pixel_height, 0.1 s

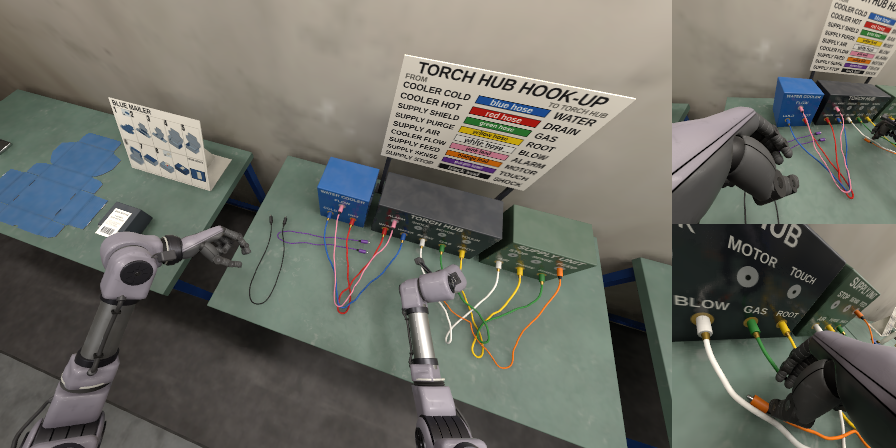R 349 825 199, -1 100 7, 92 -2 39, 23, tips 15 28 125, 22 66 125, 5 66 126, -11 40 66, -27 38 59. L -242 595 198, 63 72 -29, -27 -14 -95, 22, tips 15 -28 124, 22 -66 126, 5 -66 125, -11 -40 66, -27 -38 59. Base. Head 0 64. Camera 874, 0 90 44, 100 0 0

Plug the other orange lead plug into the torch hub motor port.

R435278034500499500499t500500500i500501500m500500500r500500500l500500500 L240256279t500500500i500500500r500500500l500500500 B500500500 E500500
